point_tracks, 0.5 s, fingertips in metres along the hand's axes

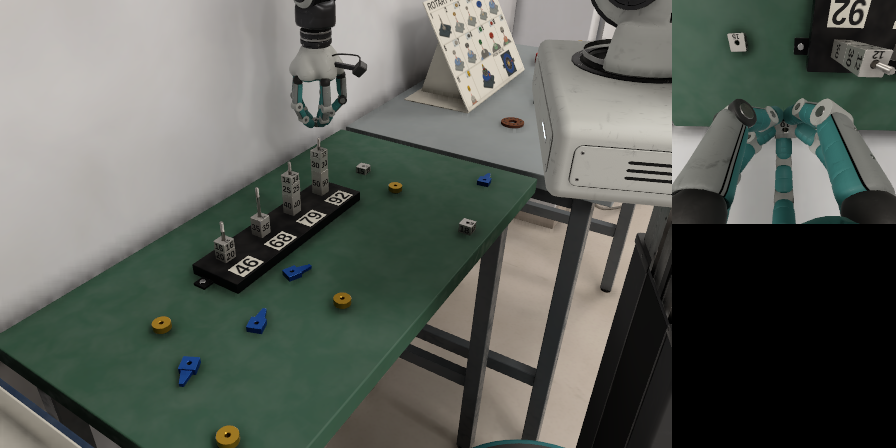R -36 -214 1226, 1 85 53, -100 4 -4, 21, tips 0 -14 146, 13 -6 145, 11 16 146, -13 18 147, -16 -5 146. Base. Camera 599, -2 -85 -53
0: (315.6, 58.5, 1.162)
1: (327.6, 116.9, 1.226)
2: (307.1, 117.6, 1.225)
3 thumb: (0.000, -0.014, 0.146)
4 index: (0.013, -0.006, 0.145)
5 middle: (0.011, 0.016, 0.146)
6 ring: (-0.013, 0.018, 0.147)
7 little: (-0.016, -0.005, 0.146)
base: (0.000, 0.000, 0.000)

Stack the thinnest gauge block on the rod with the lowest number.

0: (280.8, 61.5, 1.046)
1: (292.2, 126.2, 1.110)
2: (277.8, 126.7, 1.109)
3 thumb: (0.000, -0.001, 0.138)
4 index: (0.002, 0.005, 0.137)
5 middle: (-0.004, -0.002, 0.133)
6 ring: (0.000, -0.002, 0.134)
7 little: (0.004, 0.003, 0.133)
